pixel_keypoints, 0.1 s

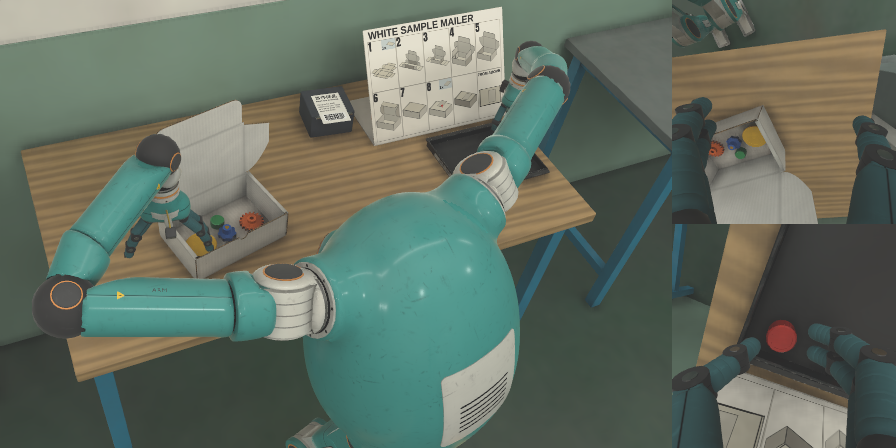R 462 -266 2010, -11 66 74, -60 55 -58, 44, tips 0 -31 146, 12 30 147, -12 30 147. L -317 42 1398, -9 67 74, -96 13 -23, 126, tips 0 76 146, 12 -74 147, -12 -74 147. Base. Camera 2123, 10 -66 -75

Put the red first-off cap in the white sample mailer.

R677309506670354505660368507t500500500i500500500m500500500 L329467500t500500500i500500500m500500500 B500500500
